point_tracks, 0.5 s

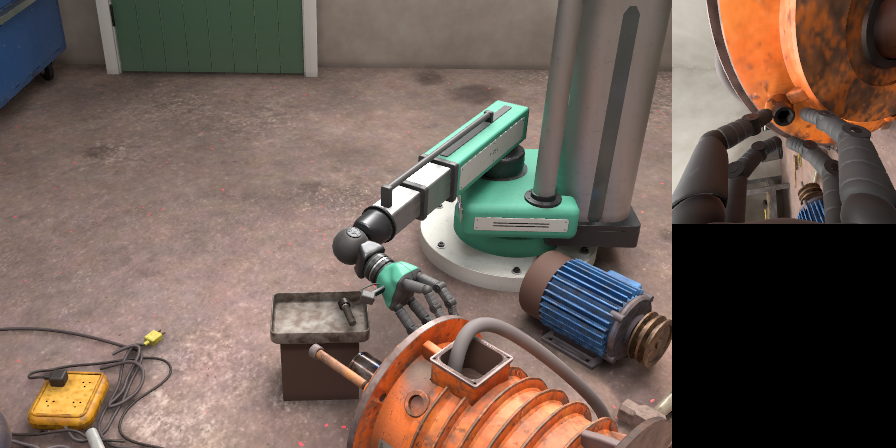R 195 176 1446, 67 54 -50, -20 79 58, 29, tips 19 -19 145, 18 26 147, -18 10 145, -18 -11 145. Camera 1184, -1 -86 -51
0: (395.5, 282.0, 1.506)
1: (446.5, 310.3, 1.431)
2: (439.0, 329.9, 1.460)
3: (0.019, -0.019, 0.145)
4: (0.018, 0.026, 0.147)
5: (-0.018, 0.010, 0.145)
6: (-0.018, -0.011, 0.145)

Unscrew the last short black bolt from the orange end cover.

0: (392.5, 281.4, 1.495)
1: (436.9, 316.4, 1.417)
2: (444.7, 316.6, 1.441)
3: (0.019, -0.013, 0.143)
4: (0.018, 0.023, 0.147)
